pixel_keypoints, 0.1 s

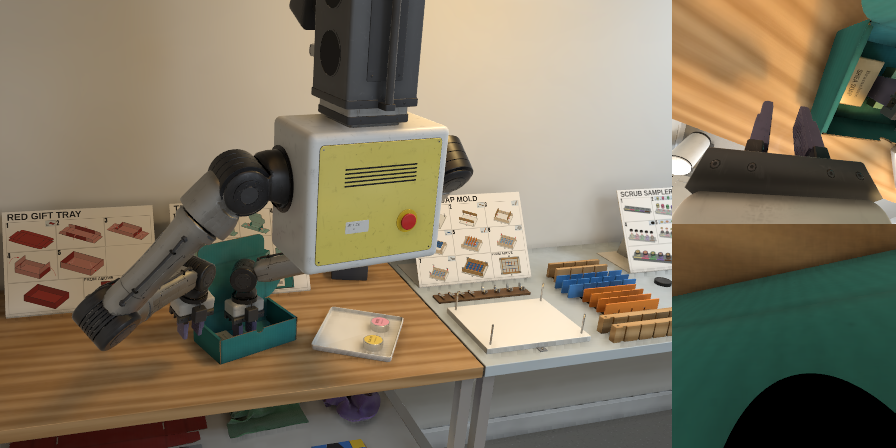R -252 299 1945, -5 94 34, 79 -17 59, 29. L -366 263 1775, -18 85 49, 79 -17 59, 28. Base. Camera 985, 5 -94 -34

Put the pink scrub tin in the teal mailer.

R408589495 B500500500
